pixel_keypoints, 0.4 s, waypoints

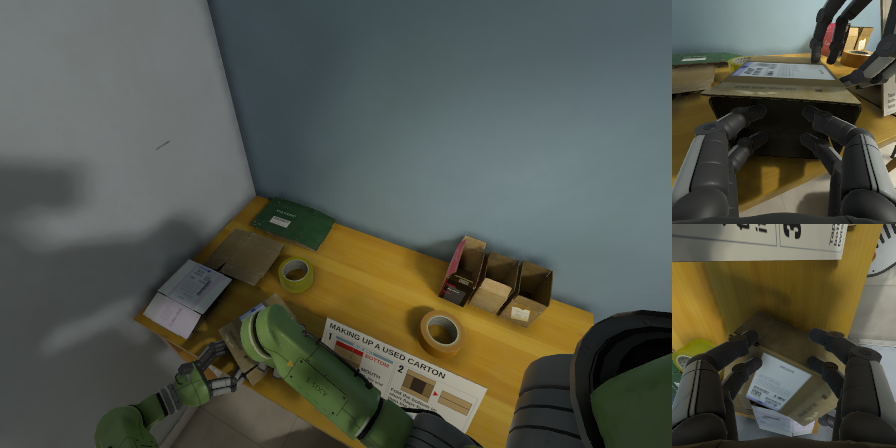R -124 304 738, -4 48 88, -44 78 -45, 55, tips 18 -36 147, 18 36 147, -18 36 146, -18 -35 147. L -245 335 771, 72 -30 63, 67 54 -51, 40, tips 18 28 147, 18 -28 146, -18 -27 147, -18 28 147. Base. Camera 831, 0 -69 -73

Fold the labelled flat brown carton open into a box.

R442675503457662504439711499t500499500i500500500m500500500r500501500 L381717553431689539416658545t500505500i500494500m500494500r500505500 B500500500
